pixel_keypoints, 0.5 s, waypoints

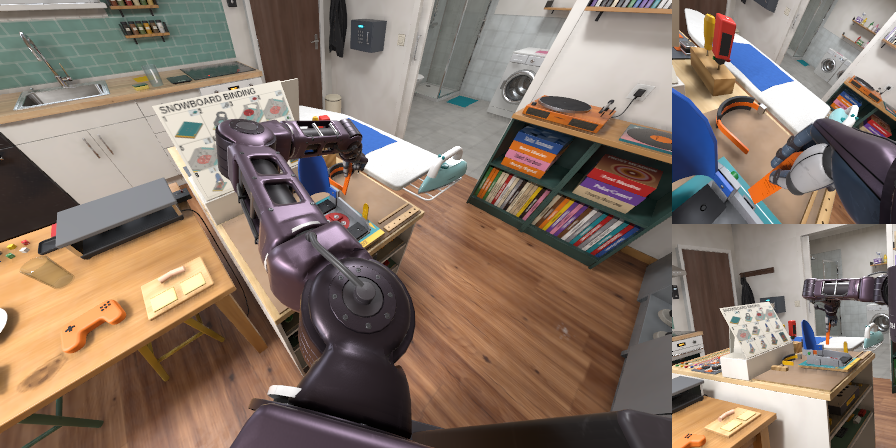R 39 -169 743, -18 60 78, 59 -56 58, 0, tips 13 33 105, 20 46 105, 5 43 106, -8 36 48, -19 35 44. Base. Head -78 46. Camera 607, 0 -69 -72

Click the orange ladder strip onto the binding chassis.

R518374508508427497511420508t498508498i499494497m500496499r500499500l500500500 B500500500
